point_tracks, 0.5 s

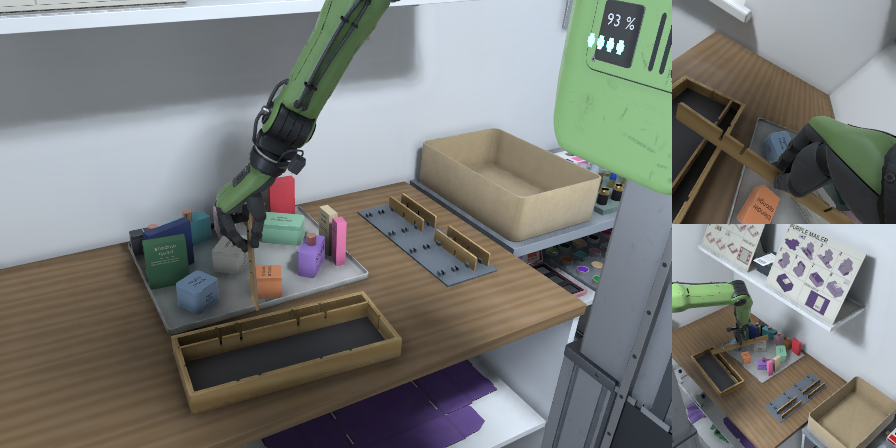R -150 31 1055, 13 84 52, -98 20 -8, 0, tips 15 39 125, 21 54 126, 5 54 127, -10 40 66. Base. Camera 662, 2 -88 -48
0: (233.1, 179.5, 0.992)
1: (253.7, 239.8, 1.055)
2: (242.0, 242.1, 1.054)
3: (0.015, 0.039, 0.125)
4: (0.021, 0.054, 0.126)
5: (0.005, 0.054, 0.127)
6: (-0.010, 0.040, 0.066)
base: (0.000, 0.000, 0.000)

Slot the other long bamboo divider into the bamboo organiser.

0: (232.8, 193.6, 0.935)
1: (250.0, 256.8, 1.000)
2: (238.7, 255.4, 1.005)
3: (0.014, 0.046, 0.123)
4: (0.020, 0.051, 0.125)
5: (0.004, 0.052, 0.125)
